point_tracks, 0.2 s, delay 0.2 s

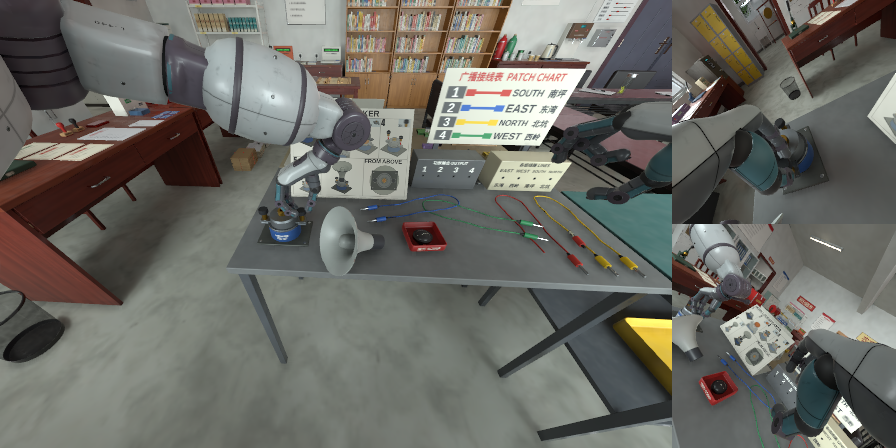R 423 -86 394, -13 38 92, -47 -84 28, 38, tips 22 18 144, 22 98 145, 9 54 93. L -97 -46 618, 0 75 66, 99 -7 9, 16, tips 21 -39 153, 30 -75 155, 6 -75 154. Base. Camera 1272, 0 -75 -66
0: (680.4, 119.4, 0.284)
1: (588.3, 187.2, 0.386)
2: (563.0, 161.8, 0.402)
3: (0.022, 0.018, 0.144)
4: (0.022, 0.098, 0.145)
5: (0.009, 0.054, 0.093)
10: (295.1, 166.2, 0.539)
11: (306.6, 205.8, 0.620)
12: (293.3, 206.6, 0.617)
13: (0.021, -0.039, 0.153)
14: (0.030, -0.075, 0.155)
15: (0.006, -0.075, 0.154)
base: (0.000, 0.000, 0.000)

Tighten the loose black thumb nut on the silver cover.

0: (680.6, 119.7, 0.285)
1: (588.5, 187.4, 0.386)
2: (563.1, 161.9, 0.403)
3: (0.022, 0.019, 0.144)
10: (295.6, 166.4, 0.539)
11: (303.3, 207.9, 0.613)
12: (297.7, 205.4, 0.621)
13: (0.025, -0.074, 0.139)
14: (0.029, -0.053, 0.144)
15: (0.006, -0.065, 0.149)
